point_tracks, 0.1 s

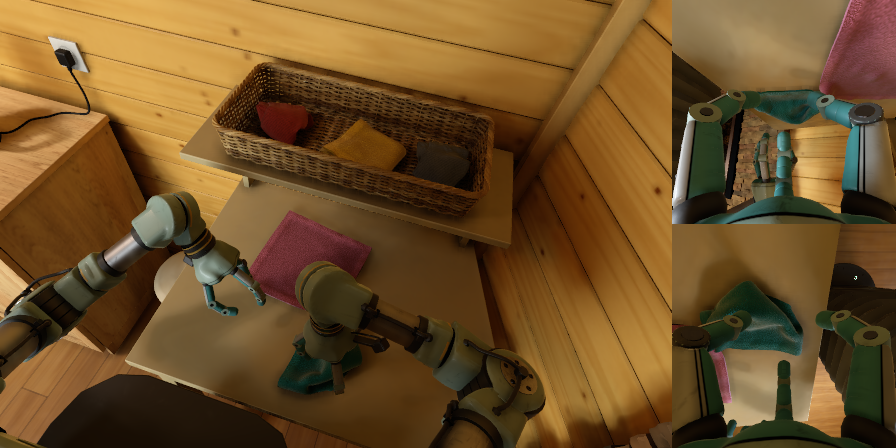R -8 263 756, 2 69 72, -73 51 -46, 79, tips 0 -48 146, 41 24 146, -41 24 147. L -186 156 833, 46 73 51, 1 -58 82, 60, tips 0 38 146, 33 -19 146, -33 -19 146. Base. Camera 874, 7 -61 -79
0: (328.4, 329.3, 0.669)
1: (349.1, 343.5, 0.778)
2: (311.0, 378.1, 0.733)
3: (0.000, -0.048, 0.146)
4: (0.041, 0.024, 0.146)
5: (-0.041, 0.024, 0.147)
10: (212.0, 258.0, 0.772)
11: (250.4, 283.7, 0.866)
12: (243.1, 311.3, 0.801)
13: (0.000, 0.038, 0.146)
14: (0.033, -0.019, 0.146)
15: (-0.033, -0.019, 0.146)
base: (0.000, 0.000, 0.000)

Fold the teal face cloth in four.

0: (317.3, 335.4, 0.671)
1: (335.9, 349.0, 0.780)
2: (304.0, 378.2, 0.743)
3: (0.000, -0.039, 0.146)
4: (0.032, 0.018, 0.146)
5: (-0.032, 0.019, 0.146)
10: (212.0, 258.0, 0.772)
11: (250.5, 283.7, 0.866)
12: (243.1, 311.4, 0.801)
